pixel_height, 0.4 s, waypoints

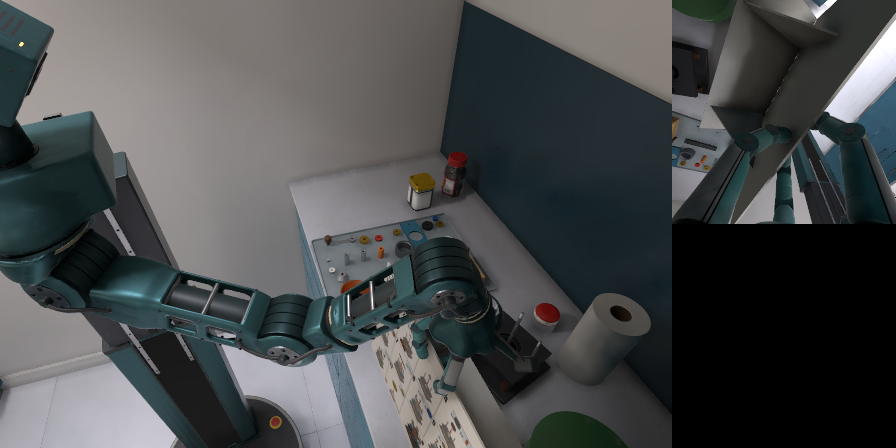R 142 600 309, -15 99 -4, -95 -16 -26, 26, tips 0 1 148, 27 15 154, -28 16 154. Base. Camera 991, -3 68 73, 100 4 0

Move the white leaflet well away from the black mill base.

R440363392500500500500t500513491i495496498m506495498 B462498559
